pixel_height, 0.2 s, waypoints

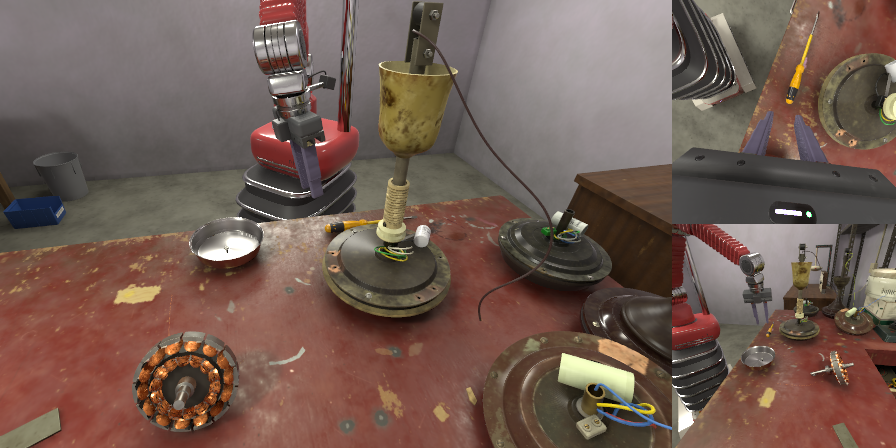R -39 354 656, 18 98 5, 49 -5 -87, 39. Camera 479, 2 57 82, 100 -4 0

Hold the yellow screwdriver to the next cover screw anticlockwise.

R321188114513505485500
